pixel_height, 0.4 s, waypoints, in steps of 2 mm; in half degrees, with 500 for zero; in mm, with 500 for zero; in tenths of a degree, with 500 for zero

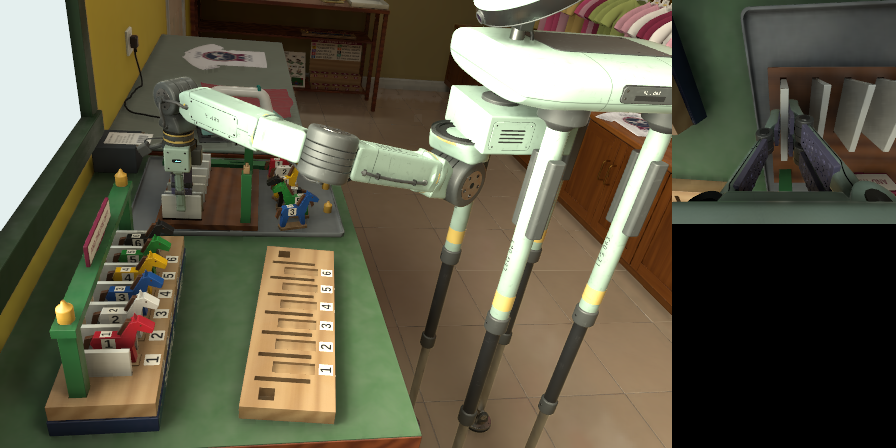R -286 622 1100, 0 100 0, -10 0 99, 7. Base. Camera 1524, 5 50 86, 99 -10 0

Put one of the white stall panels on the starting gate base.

R186187483500501500494 B500500500
